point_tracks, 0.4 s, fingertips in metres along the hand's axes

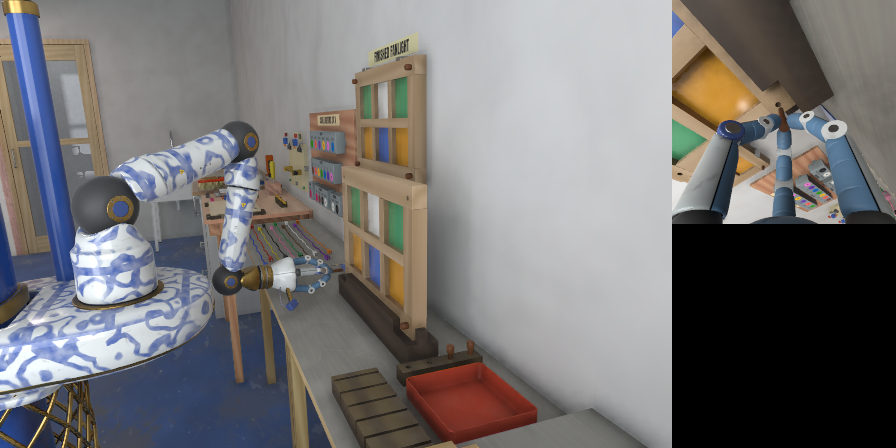R -26 124 1193, 91 -3 41, -39 23 89, 8, tips 0 -12 146, 11 6 146, -9 6 146. Base. Camera 1263, -4 -97 -22
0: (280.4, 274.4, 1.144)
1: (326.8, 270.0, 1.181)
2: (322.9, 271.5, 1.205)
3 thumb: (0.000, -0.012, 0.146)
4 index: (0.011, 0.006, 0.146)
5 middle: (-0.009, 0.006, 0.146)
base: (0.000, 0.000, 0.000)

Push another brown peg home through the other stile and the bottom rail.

0: (282.5, 274.0, 1.145)
1: (328.2, 269.8, 1.185)
2: (325.4, 270.9, 1.203)
3 thumb: (0.000, 0.002, 0.138)
4 index: (-0.004, -0.005, 0.136)
5 middle: (0.006, -0.003, 0.136)
